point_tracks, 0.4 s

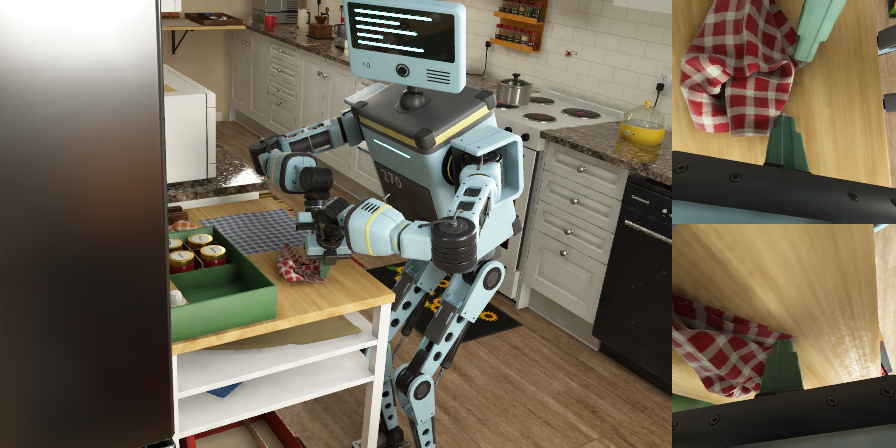R -47 89 1919, 3 100 -1, 98 -3 22, 0. L -33 122 1836, -14 68 72, 98 -2 21, 0. Base. Camera 848, 6 -92 -39
0: (316.1, 211.3, 1.920)
1: (313.7, 256.3, 1.916)
2: (321.1, 256.0, 1.921)
10: (328.0, 239.5, 1.750)
11: (325.8, 270.6, 1.838)
12: (318.1, 270.9, 1.834)
base: (0.000, 0.000, 0.000)

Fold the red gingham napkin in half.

0: (316.3, 213.0, 1.920)
1: (313.8, 258.0, 1.916)
2: (321.2, 257.7, 1.920)
10: (328.0, 240.6, 1.753)
11: (325.6, 271.6, 1.841)
12: (317.9, 271.9, 1.837)
